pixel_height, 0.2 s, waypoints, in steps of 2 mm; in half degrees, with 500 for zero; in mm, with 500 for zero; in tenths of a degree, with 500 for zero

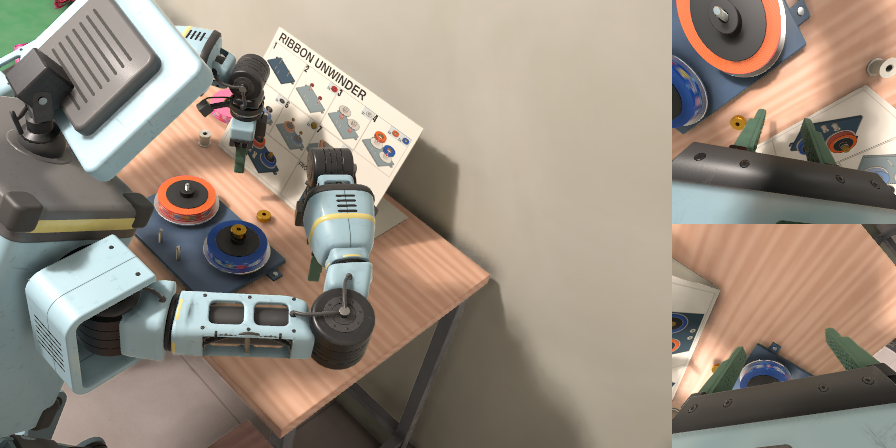R 126 1086 1052, 0 100 0, 5 0 -100, 110. L -31 1111 1328, 0 100 0, 4 0 100, 50. Base. Camera 2054, 11 69 72, 99 -15 0

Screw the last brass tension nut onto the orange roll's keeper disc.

R315252484500500500500 L243162469500482500500
